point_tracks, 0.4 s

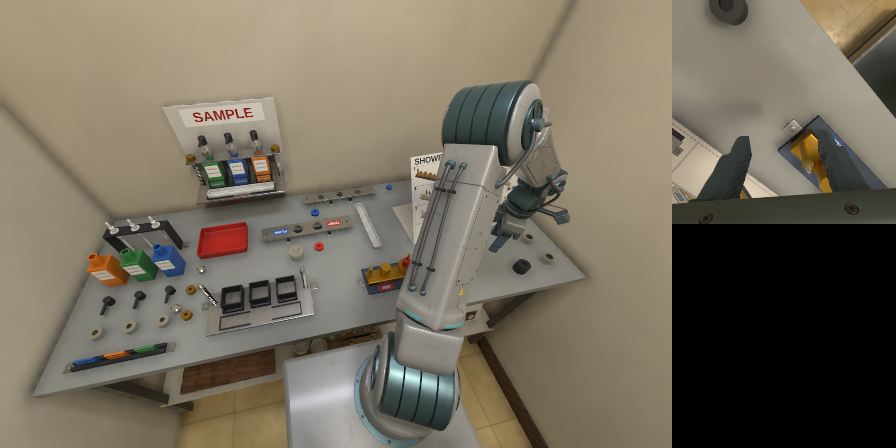R 460 46 744, 0 66 75, -45 67 -59, 57. Base. Head -12 49. Camera 736, 0 -66 -75
0: (516.1, 209.7, 0.655)
1: (495.2, 229.8, 0.767)
2: (493.0, 248.5, 0.722)
base: (0.000, 0.000, 0.000)
head: (-0.205, 0.850)

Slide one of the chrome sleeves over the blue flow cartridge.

0: (538.7, 212.9, 0.673)
1: (506.7, 231.1, 0.787)
2: (522.9, 251.4, 0.738)
